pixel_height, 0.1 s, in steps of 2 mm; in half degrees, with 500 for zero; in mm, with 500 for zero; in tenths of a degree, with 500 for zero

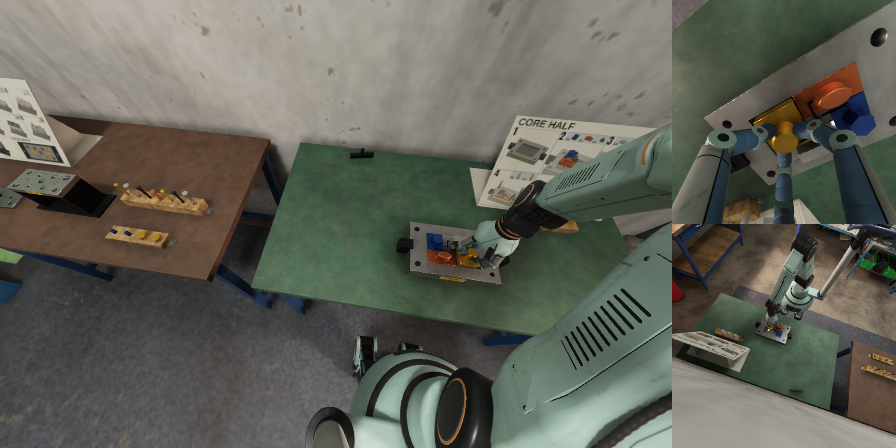R 394 605 247, -1 100 1, -36 -1 93, 22, tips 0 -18 145, 17 10 146, -17 10 146. Base. Camera 1506, 0 87 50, 100 0 0

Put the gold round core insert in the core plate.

R471253449500500500485t500521488i469484479m530485478
